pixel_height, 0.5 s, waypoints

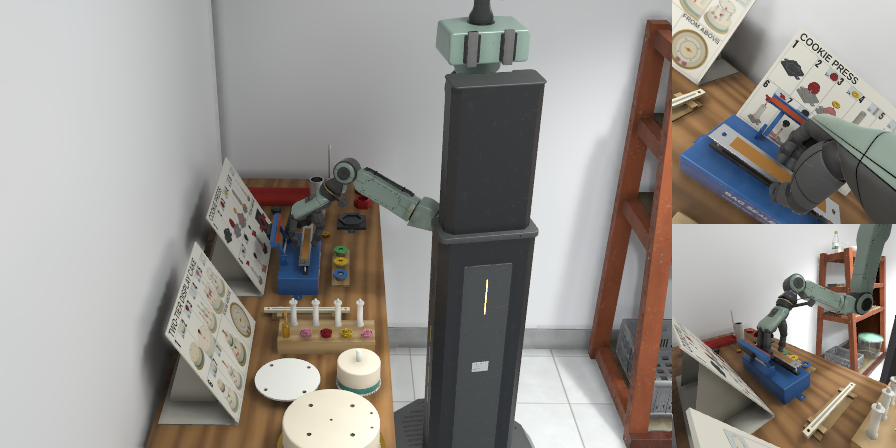R -88 1282 2250, 0 100 0, -100 0 2, 27, tips 20 33 148, 30 79 150, 8 79 150, -13 50 70. Base. Camera 1388, 0 48 88, 100 0 0

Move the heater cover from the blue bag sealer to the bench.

R305239109500500500485t501512497i500495498m500494498r500503498 B500500500
